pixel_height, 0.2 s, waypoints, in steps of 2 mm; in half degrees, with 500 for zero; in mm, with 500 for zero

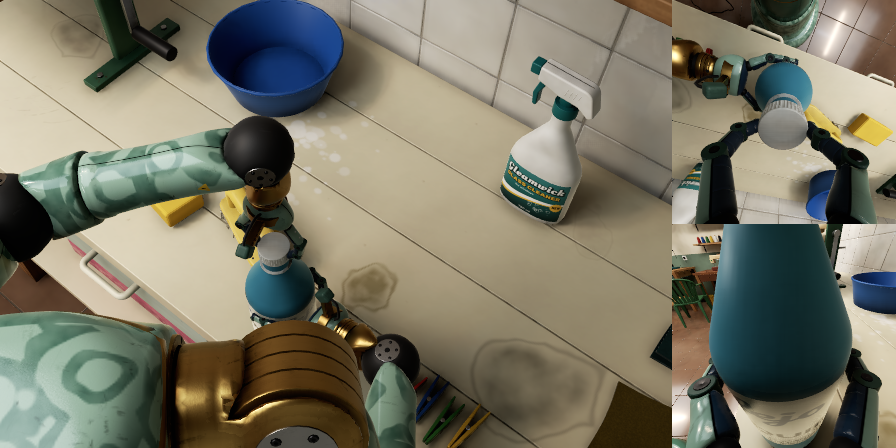R -76 840 446, -75 19 63, 64 0 77, 77, tips 0 -46 97, 0 43 97. L -79 730 447, 0 100 0, -92 0 40, 30, tips 0 20 95, 0 -21 96. Camera 1812, -1 84 55, 100 1 0

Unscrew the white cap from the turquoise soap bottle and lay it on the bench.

R282291487500500500485t500550494i500436466 L268239546500502500485t500464473i500545457
